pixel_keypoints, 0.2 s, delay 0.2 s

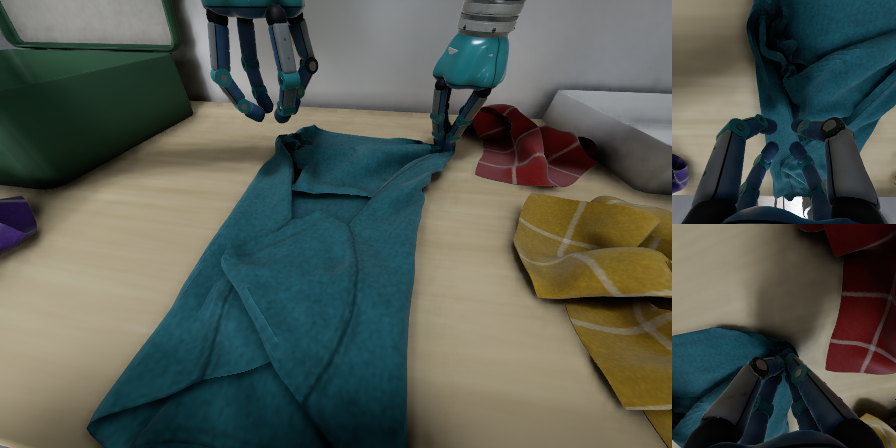R 169 -134 369, -1 69 72, 29 69 -66, 0, tips 0 -1 123, 6 0 128, 0 10 129, -6 0 127. L -68 -127 261, 0 74 68, 81 -39 43, 24, tips 0 20 122, 19 0 121, 0 -18 121, -18 0 121. Base. Head 5 42. Camera 982, 0 -74 -67

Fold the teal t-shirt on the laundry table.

R642224500603363504613374496t500527476i451500455m500447453r544500456 L421119716459303661424314667t500502501i502500501m500496501r497500501 B500500500 E500499
